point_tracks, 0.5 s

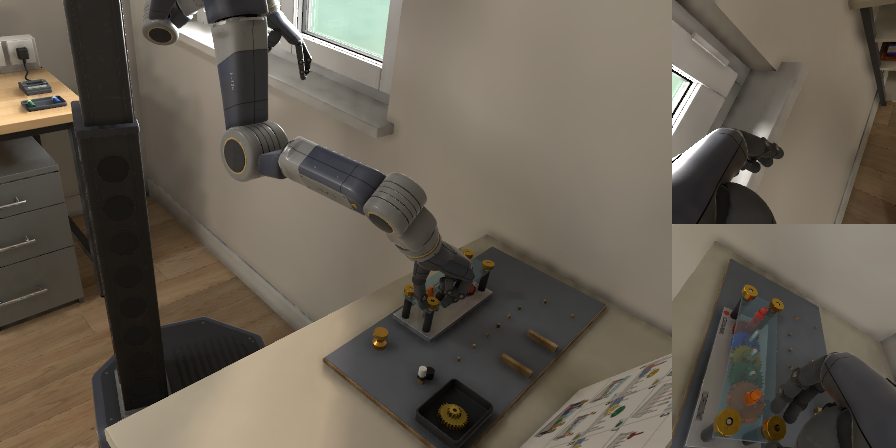R 162 125 927, -8 85 52, 91 -15 38, 22, tips 13 27 124, 23 65 125, 6 64 124, -10 40 61, -22 40 55. L -139 -389 1404, -25 83 50, -97 -18 -19, 96, tips 15 12 123, 21 -106 124, 4 -106 125, -13 -107 122, -28 -104 102. Base. Camera 671, 8 -85 -53
0: (446.1, 237.6, 0.864)
1: (421.9, 300.6, 0.919)
2: (443.5, 295.6, 0.935)
3: (0.013, 0.027, 0.124)
4: (0.023, 0.065, 0.125)
5: (0.006, 0.064, 0.124)
6: (-0.010, 0.040, 0.061)
7: (-0.022, 0.040, 0.055)
10: (289.7, 20.1, 1.345)
11: (256.8, 63.0, 1.393)
12: (302.2, 73.5, 1.416)
13: (0.015, 0.012, 0.123)
14: (0.021, -0.106, 0.124)
15: (0.004, -0.106, 0.125)
16: (-0.013, -0.107, 0.122)
17: (-0.028, -0.104, 0.102)
base: (0.000, 0.000, 0.000)

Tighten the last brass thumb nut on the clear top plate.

0: (445.6, 238.0, 0.865)
1: (422.1, 299.7, 0.922)
2: (442.3, 296.4, 0.934)
3: (0.016, 0.033, 0.123)
4: (0.023, 0.063, 0.125)
5: (0.006, 0.063, 0.124)
6: (-0.010, 0.040, 0.065)
7: (-0.021, 0.039, 0.059)
10: (289.8, 20.1, 1.344)
11: (256.8, 63.0, 1.393)
12: (302.3, 73.6, 1.415)
